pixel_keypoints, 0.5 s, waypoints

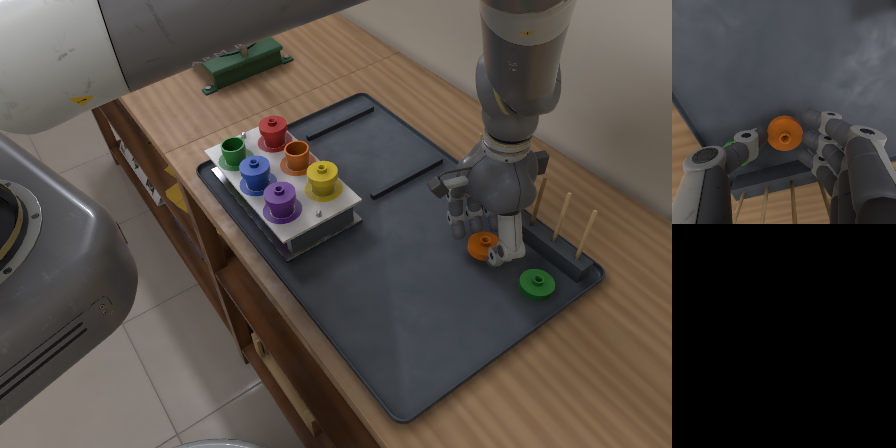R 228 23 845, 6 68 73, -23 -70 68, 45, tips 0 -33 175, 30 32 178, 0 34 178, -30 31 178. Camera 690, -6 -68 -73

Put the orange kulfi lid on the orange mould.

R585361517582470522580438510t500503499i500500500m500496499r500500500
